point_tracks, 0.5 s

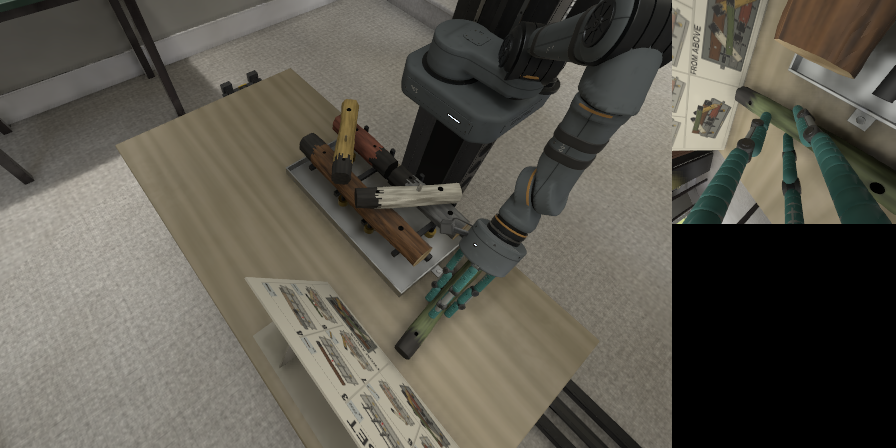R 215 171 694, -43 77 48, -36 -63 69, 41. Base. Camera 714, 4 -51 -86
0: (474.2, 264.5, 0.636)
1: (446.6, 317.0, 0.673)
2: (430.0, 293.7, 0.714)
base: (0.000, 0.000, 0.000)

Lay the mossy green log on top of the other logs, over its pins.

0: (486.9, 251.7, 0.588)
1: (454.9, 307.0, 0.628)
2: (439.3, 286.3, 0.663)
